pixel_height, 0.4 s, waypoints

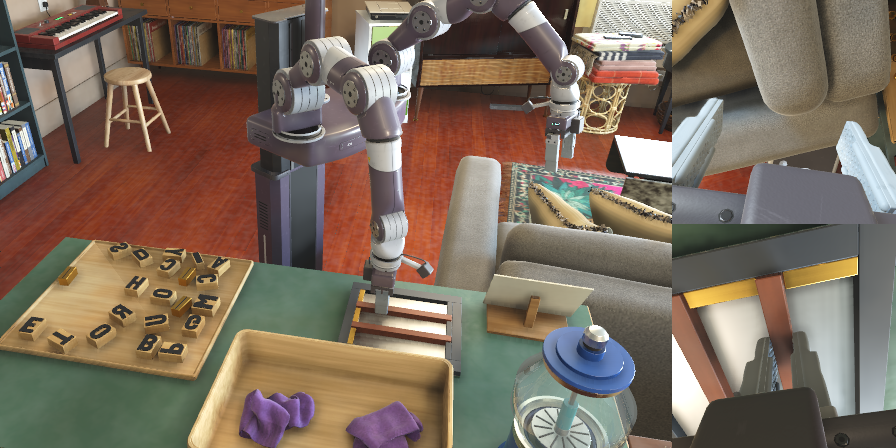R 131 863 1014, 1 100 5, 19 -5 98, 16. L 586 638 1329, 12 99 -10, -64 0 -77, 94. Base. Camera 895, 2 54 84, 100 -3 0

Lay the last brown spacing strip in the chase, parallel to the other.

R381305028494499501492 L558159258500500500500 B500500500
